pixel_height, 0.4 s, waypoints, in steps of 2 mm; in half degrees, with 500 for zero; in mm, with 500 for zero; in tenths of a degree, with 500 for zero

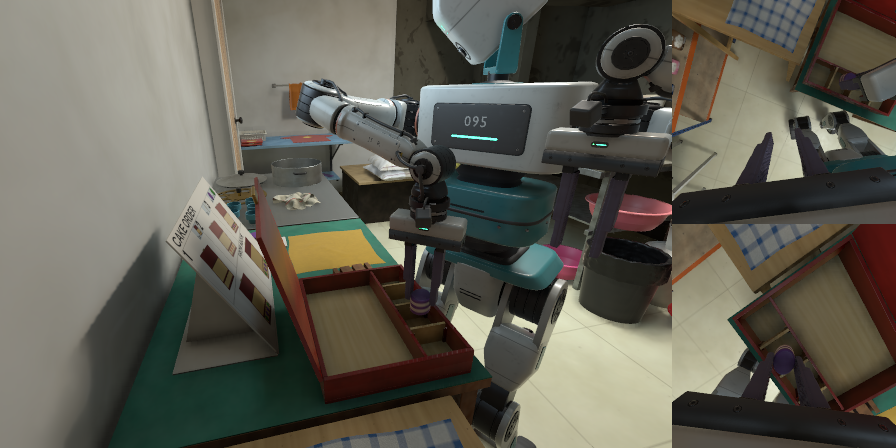R 160 385 564, 0 100 0, -88 0 48, 37. L 363 231 467, 0 100 0, -69 0 73, 40. Base. Camera 1260, -1 38 93, 100 2 0

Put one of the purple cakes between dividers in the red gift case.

R419309419500500500497 L575242514 B500500500
